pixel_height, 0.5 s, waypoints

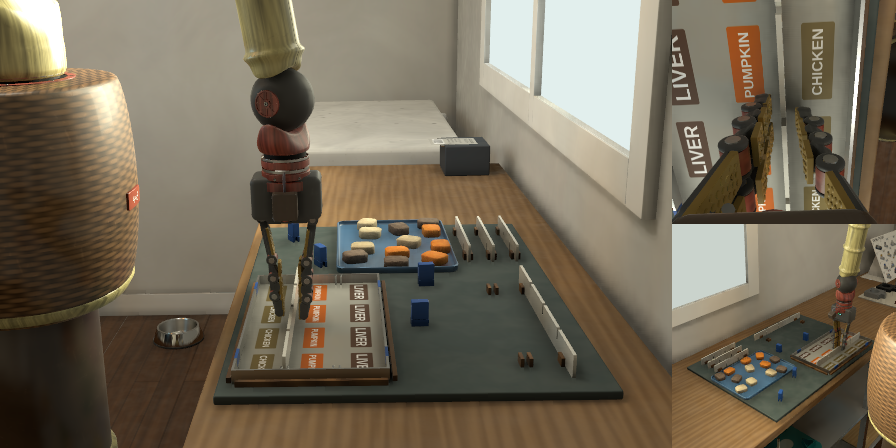R -70 434 1117, 1 100 0, -100 1 1, 20. Camera 487, -1 28 96, 100 2 0

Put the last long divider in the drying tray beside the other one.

R345257113
